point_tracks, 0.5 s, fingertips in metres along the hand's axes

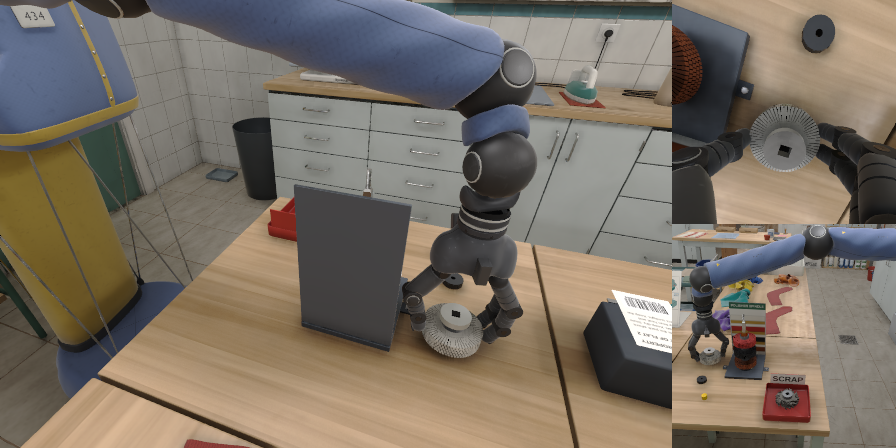R 183 154 541, -2 84 54, 100 5 -4, 82, tips 0 -53 177, 15 51 178, -15 52 178. Camera 460, 1 -84 -54
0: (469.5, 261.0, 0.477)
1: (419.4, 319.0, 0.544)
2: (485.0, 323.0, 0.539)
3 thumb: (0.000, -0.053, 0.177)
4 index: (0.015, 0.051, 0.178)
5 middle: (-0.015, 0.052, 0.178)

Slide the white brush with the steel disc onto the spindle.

0: (472.6, 248.5, 0.465)
1: (425.9, 309.6, 0.532)
2: (483.1, 313.1, 0.528)
3 thumb: (0.000, -0.036, 0.175)
4 index: (0.015, 0.038, 0.177)
5 middle: (-0.015, 0.038, 0.177)
